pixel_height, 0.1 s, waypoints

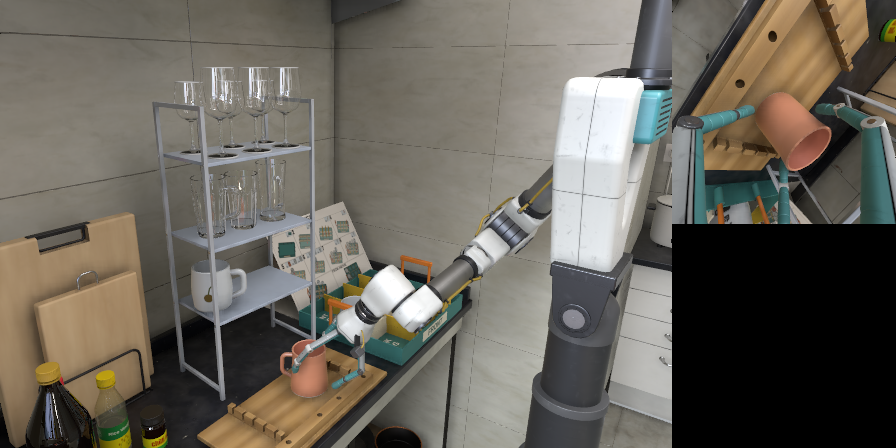R -40 671 996, -52 82 25, -73 -58 37, 107, tips 0 -57 199, 53 30 200, -53 30 200. Base. Camera 746, 0 31 95, 100 -1 0

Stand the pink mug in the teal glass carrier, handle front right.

R317362084500500499497t500500500i498499500m503499500 B500500500
